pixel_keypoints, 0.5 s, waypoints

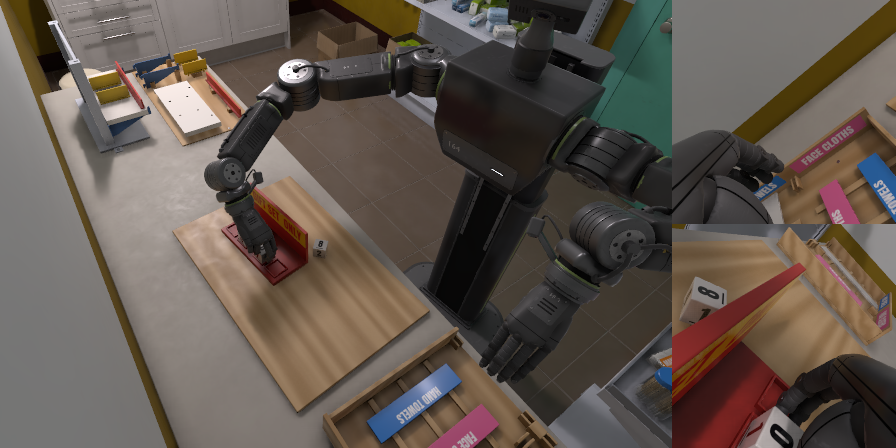R -172 62 991, -6 67 74, 68 57 -47, 27, tips 13 20 104, 19 60 105, 6 59 105, -9 36 47, -18 35 42. L 246 170 604, -3 67 74, 75 -48 47, 81, tips 13 10 103, 18 -89 104, 3 -90 105, -11 -90 102, -24 -88 86. Base. Camera 828, 3 -67 -74

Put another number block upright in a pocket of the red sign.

R422486503422532501432547504t500500500i500501500m500500500r500500500l500500500 B500500500
